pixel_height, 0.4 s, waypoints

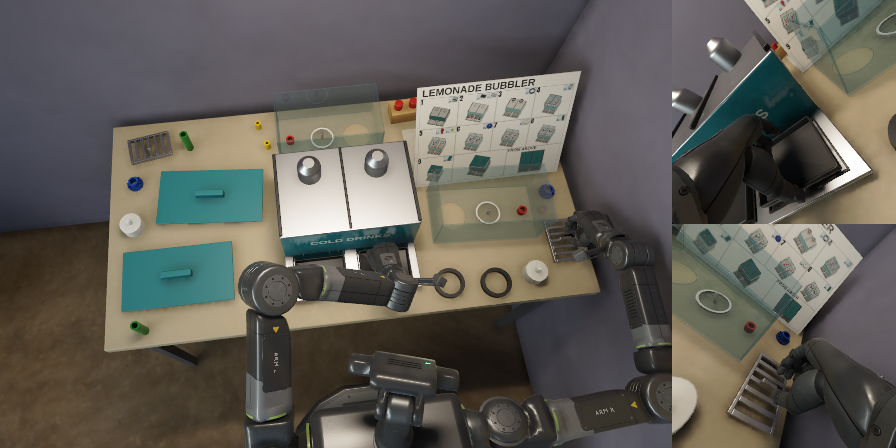R 633 1284 474, -1 100 9, -13 -9 99, 22, tips 15 28 125, 21 65 126, 4 65 125, -12 66 122, -28 68 109. L 136 1293 391, -6 100 5, 11 6 -99, 60, tips 14 4 125, 15 -97 126, 7 -45 62, -10 -43 56, -22 -42 51. Base. Camera 1343, 1 93 36, 100 -1 0

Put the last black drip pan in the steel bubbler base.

R572233059t500500500i500500500m500500500r500500500l500500500 L385266047502500495485t501487502i500513502m500500500r500500500l501500501 B500500500
